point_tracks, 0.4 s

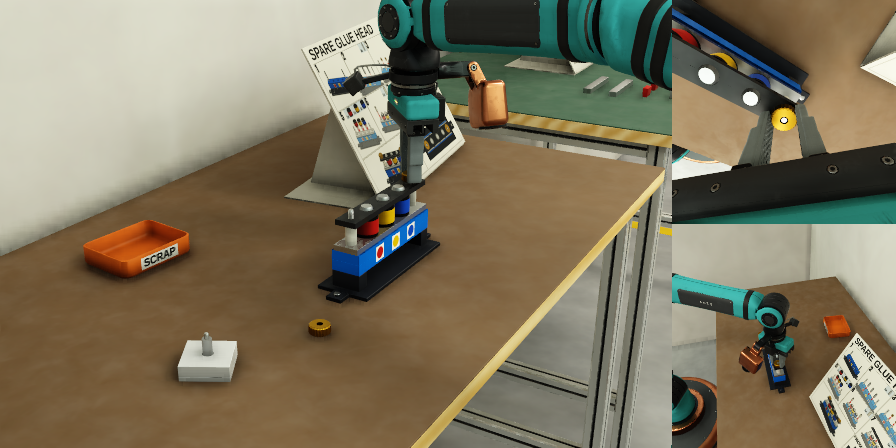R 111 -79 1354, 1 92 38, -20 -38 91, 26. Camera 573, -1 -92 -39
0: (411.8, 90.4, 1.308)
1: (414.2, 174.9, 1.333)
2: (405.7, 164.8, 1.375)

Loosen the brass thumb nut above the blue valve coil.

0: (412.2, 90.5, 1.308)
1: (417.0, 170.4, 1.351)
2: (404.0, 169.1, 1.358)
